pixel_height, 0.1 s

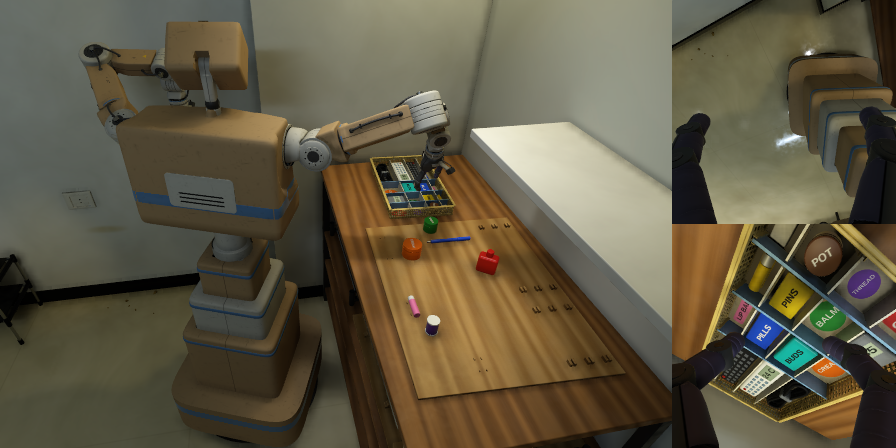R 329 788 1295, 5 94 35, -77 26 -58, 68, tips 0 -43 146, 0 42 146. L -530 717 1413, 0 100 0, 98 0 -20, 126, tips 0 75 146, 0 -74 147. Base. Camera 882, 1 60 80, 100 -1 0

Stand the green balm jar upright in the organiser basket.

R428186095490476486501t500500500i500500500 L187145165 B500500500
